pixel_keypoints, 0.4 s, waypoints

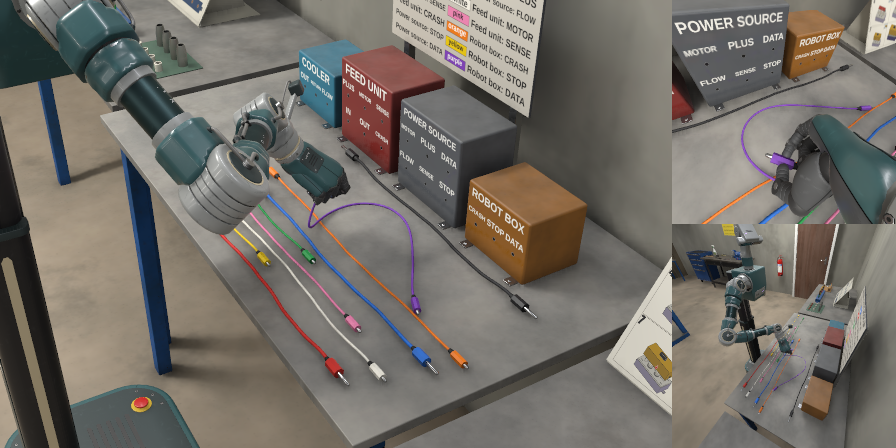R -22 -61 1696, 2 48 88, 92 34 -21, 2, tips 18 34 106, 18 57 108, 6 46 62, -10 44 55, -22 42 50. Base. Camera 989, 0 -82 -57

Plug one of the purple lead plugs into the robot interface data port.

R513443447516491450522498449t501510495i502490494m500499501r500500501l500500501
